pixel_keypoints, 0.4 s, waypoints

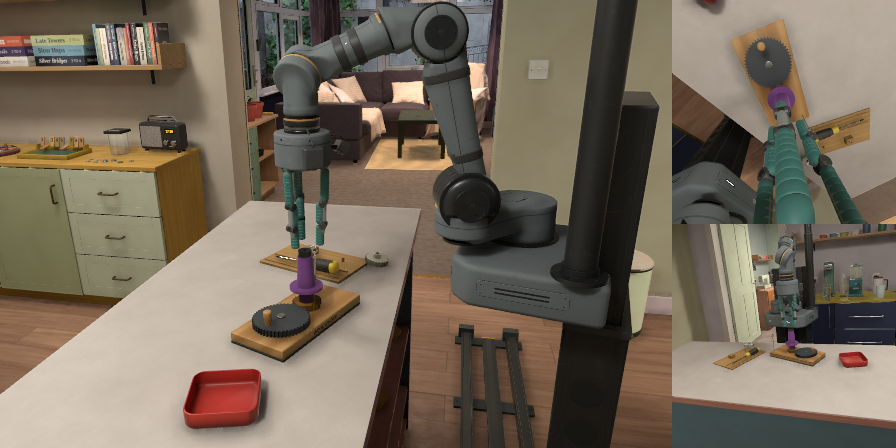R -57 24 1007, 1 94 33, -98 -5 17, 39. Base. Camera 520, -2 -94 -33

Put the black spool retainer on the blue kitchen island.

R466442507483535506453533506 B500500500
